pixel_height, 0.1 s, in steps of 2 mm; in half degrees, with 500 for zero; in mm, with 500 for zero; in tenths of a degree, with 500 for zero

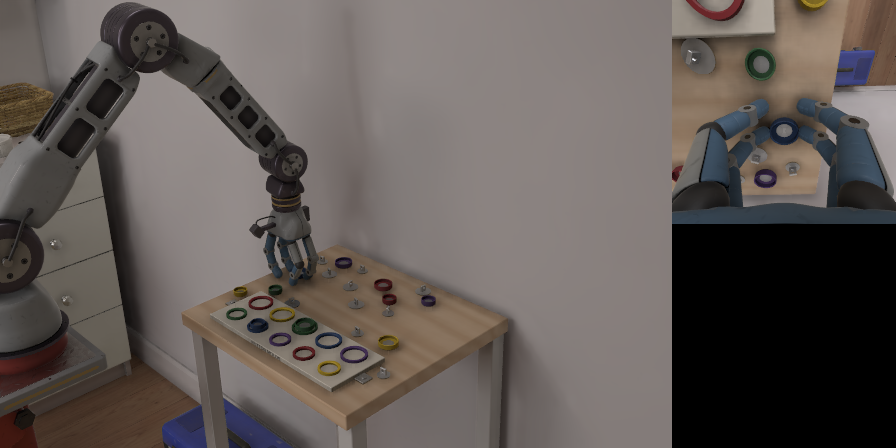R -129 818 1579, 0 100 0, -67 0 74, 30, tips 18 -24 146, 18 22 145, -18 25 146, -18 -25 146. Base. Camera 1634, -2 41 91, 100 5 0

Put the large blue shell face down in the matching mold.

R291268414500500500493t500503500i500496499m500493499r500507499 B500500500
